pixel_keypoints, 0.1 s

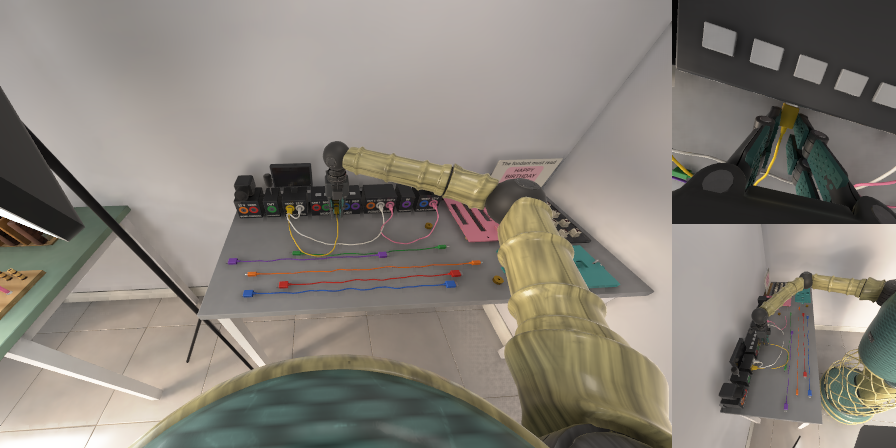R 3 -52 879, 0 69 73, 100 -4 4, 19. Base. Camera 646, 0 -71 -71

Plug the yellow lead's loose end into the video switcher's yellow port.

R500439504498478505503477504 B500500500
